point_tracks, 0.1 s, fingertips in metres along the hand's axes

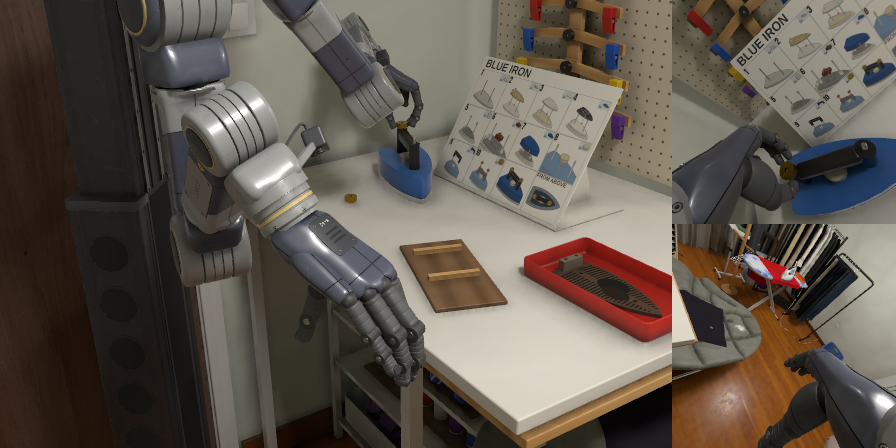R 20 116 727, 4 91 41, 87 16 -46, 96, tips 15 -12 123, 21 106 124, 4 106 125, -13 107 122, -28 104 102. L 149 -232 1720, 4 91 41, -92 19 -33, 29, tips 15 -25 124, 24 -69 126, 6 -69 126, -10 -40 61, -21 -39 55. Base. Camera 1441, -4 -91 -41
0: (352.1, 230.2, 0.678)
1: (304.5, 330.5, 0.754)
2: (412.2, 358.9, 0.701)
3 thumb: (0.015, -0.012, 0.123)
4 index: (0.021, 0.106, 0.124)
5 middle: (0.004, 0.106, 0.125)
6 ring: (-0.013, 0.107, 0.122)
7 little: (-0.028, 0.104, 0.102)
10: (400.8, 67.8, 1.671)
11: (391.2, 122.2, 1.712)
12: (410.7, 119.1, 1.728)
13 thumb: (0.015, -0.025, 0.124)
14 index: (0.024, -0.069, 0.126)
15 middle: (0.006, -0.069, 0.126)
16 ring: (-0.010, -0.040, 0.061)
17 little: (-0.021, -0.039, 0.055)
base: (0.000, 0.000, 0.000)

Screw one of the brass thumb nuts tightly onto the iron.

0: (352.0, 229.9, 0.678)
1: (304.5, 330.4, 0.753)
2: (412.2, 358.7, 0.700)
10: (400.9, 67.7, 1.671)
11: (394.3, 123.1, 1.703)
12: (407.6, 118.0, 1.737)
16 ring: (-0.010, -0.040, 0.065)
17 little: (-0.021, -0.040, 0.057)
